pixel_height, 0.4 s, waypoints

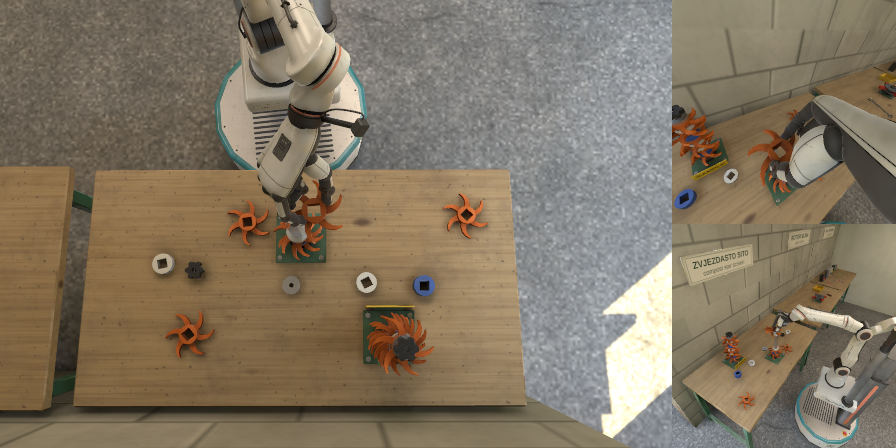R -48 856 184, 29 90 -33, -78 2 -63, 25, tips 22 36 176, 23 100 178, 9 64 89, -14 61 79, -31 59 72. Base. Camera 1214, 0 98 17, 100 0 0

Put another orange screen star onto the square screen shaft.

R286212338500507501485t504538488i504463488m500500500r500500500l501500500 B500500500
